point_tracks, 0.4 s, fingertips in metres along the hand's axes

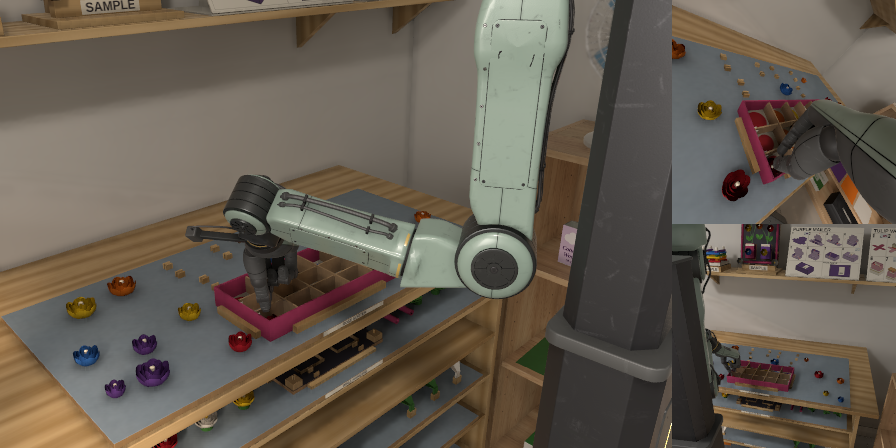R -122 130 1114, 0 91 42, 13 -41 90, 0, tips 19 45 149, 22 68 150, 8 52 90, -13 48 79. Base. Camera 1506, 0 -91 -41
0: (262.7, 235.4, 1.064)
1: (264.4, 299.9, 1.105)
2: (267.0, 294.0, 1.123)
3 thumb: (0.019, 0.045, 0.149)
4 index: (0.022, 0.068, 0.150)
5 middle: (0.008, 0.052, 0.090)
6 ring: (-0.013, 0.048, 0.079)
base: (0.000, 0.000, 0.000)

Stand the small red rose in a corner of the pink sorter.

0: (266.0, 237.1, 1.059)
1: (266.2, 301.7, 1.100)
2: (271.8, 296.2, 1.117)
5 middle: (0.008, 0.053, 0.090)
6 ring: (-0.013, 0.048, 0.080)
